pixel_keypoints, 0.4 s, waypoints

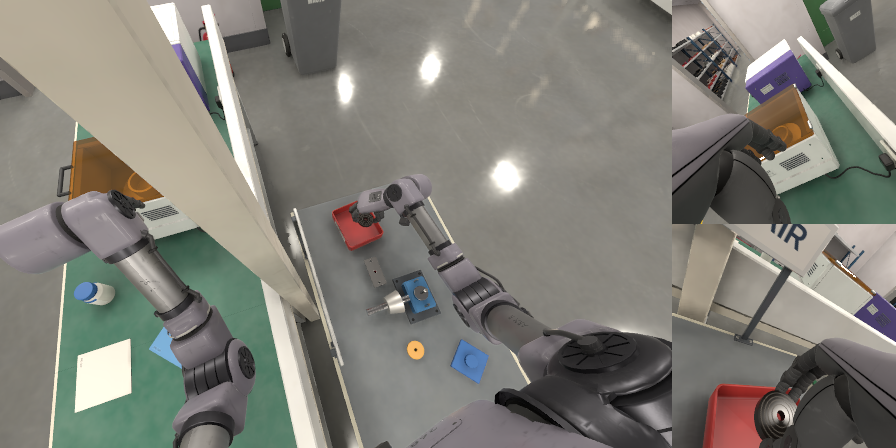R 99 -17 893, -3 41 91, -99 -14 3, 45, tips 15 16 124, 23 75 125, 5 76 126, -12 43 56, -28 40 51. L -409 8 562, 0 41 91, 50 79 -35, 96, tips 15 12 123, 26 -105 124, 5 -106 125, -16 -106 122, -40 -102 103. Base. Head -30 66. Camera 945, 0 -41 -91

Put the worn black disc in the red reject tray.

R524472602527497589514492592t501516498i500494499m500492498r500500501l500500500 L259463500313538500299473500 B500500500 E500500
